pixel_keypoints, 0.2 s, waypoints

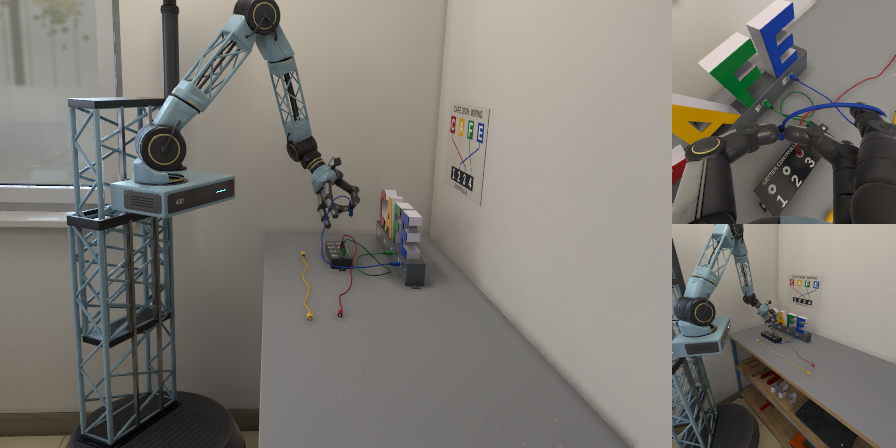R 47 -51 2088, 59 77 -23, -70 34 -63, 6, tips 0 -18 159, 30 95 176, 0 11 161, -30 94 176. Base. Camera 630, 4 -97 -24

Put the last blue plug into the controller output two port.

R489452525509489517506490519t500517489i500500500m500474481r500501500 B500500500
